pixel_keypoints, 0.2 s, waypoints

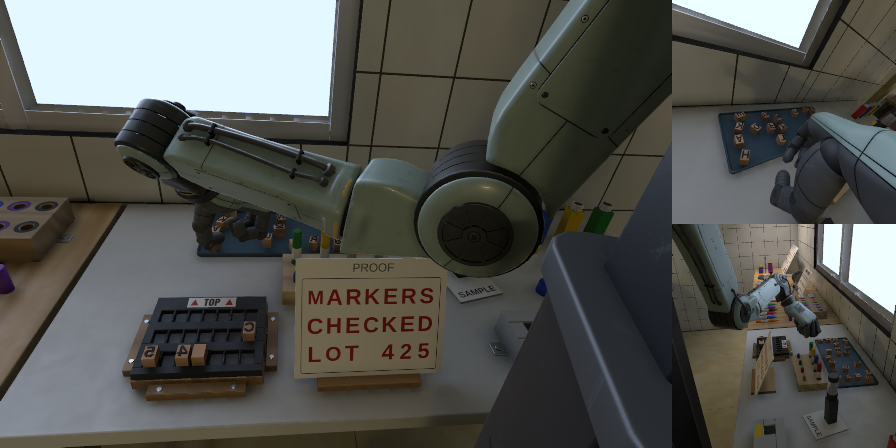R -180 28 679, -24 75 62, 68 -33 66, 5, tips 22 39 128, 24 74 130, 8 52 90, -13 49 80. Base. Camera 470, 8 -84 -54

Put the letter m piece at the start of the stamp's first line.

R415419577404505575420498572t500500500i500500500m500500500r500500500 B500500500
